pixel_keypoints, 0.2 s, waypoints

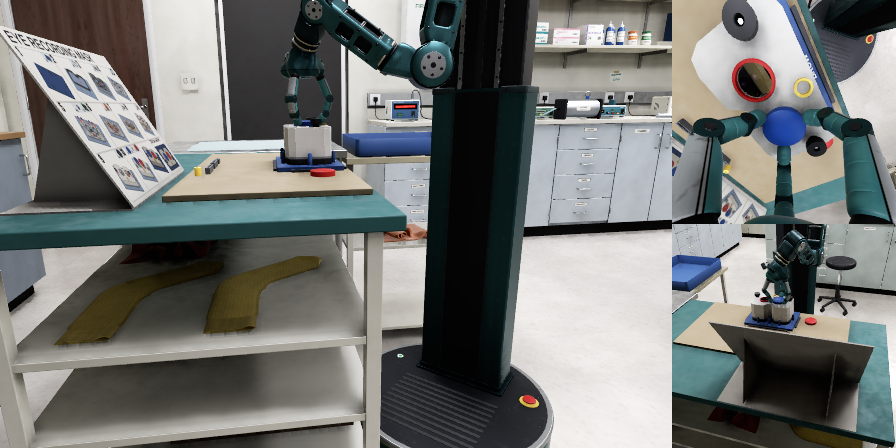R -74 -245 1045, 2 97 25, 61 19 -77, 49, tips 0 -33 152, 29 17 152, -28 16 152. Base. Camera 1014, -1 -97 -26

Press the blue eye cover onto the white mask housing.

R466261500459342503477343497t500498500i501501500m499501500 B500500500
